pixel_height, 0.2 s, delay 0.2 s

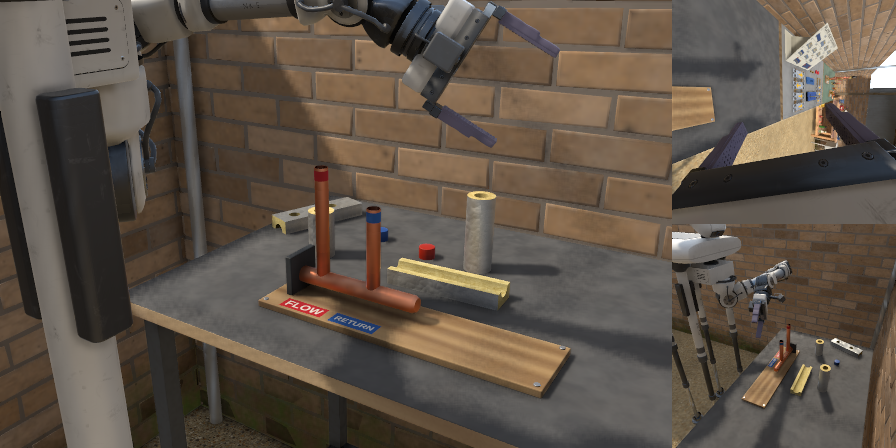R 206 133 775, 83 51 -25, 50 -86 -10, 110. Base. Camera 483, -1 35 94, 100 2 0

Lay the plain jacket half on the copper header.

R472141287494469560500
